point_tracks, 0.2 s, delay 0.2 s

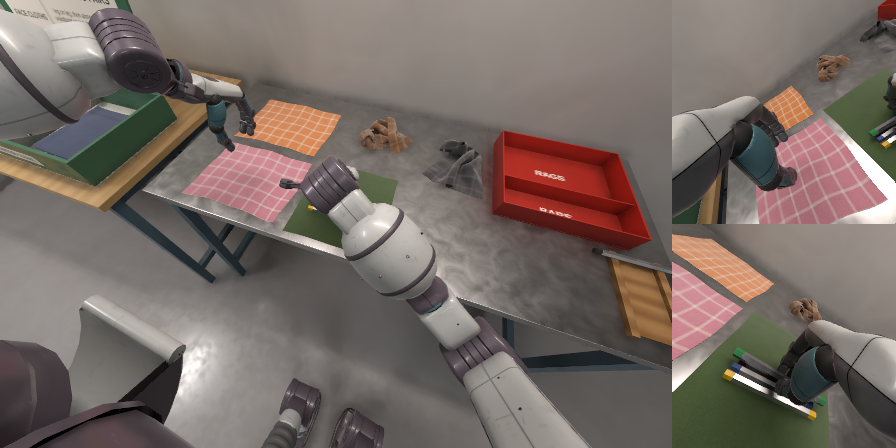R 14 -61 684, 2 49 87, 36 -82 46, 9, tips 21 43 153, 29 72 154, 6 73 155. L -249 -224 609, 0 55 84, -41 76 -50, 50, tips 21 -23 153, 30 -93 155, 6 -93 154. Base. Head 24 57. Camera 585, 0 -54 -84
0: (340.1, 173.4, 0.579)
1: (338.3, 205.6, 0.677)
2: (341.8, 197.7, 0.690)
3: (0.021, 0.043, 0.153)
4: (0.029, 0.072, 0.154)
5: (0.006, 0.073, 0.155)
10: (218.2, 87.0, 0.508)
11: (228.9, 143.4, 0.591)
12: (245.7, 127.4, 0.626)
13: (0.021, -0.023, 0.153)
14: (0.030, -0.093, 0.155)
15: (0.006, -0.093, 0.154)
base: (0.000, 0.000, 0.000)
head: (0.421, 1.001)

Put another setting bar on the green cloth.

0: (339.9, 173.8, 0.582)
1: (338.6, 204.6, 0.682)
2: (341.0, 199.2, 0.691)
3: (0.021, 0.053, 0.150)
4: (0.029, 0.065, 0.152)
5: (0.006, 0.068, 0.153)
10: (218.2, 87.1, 0.508)
11: (228.9, 143.4, 0.591)
12: (245.7, 127.4, 0.626)
14: (0.030, -0.094, 0.154)
head: (0.420, 1.001)
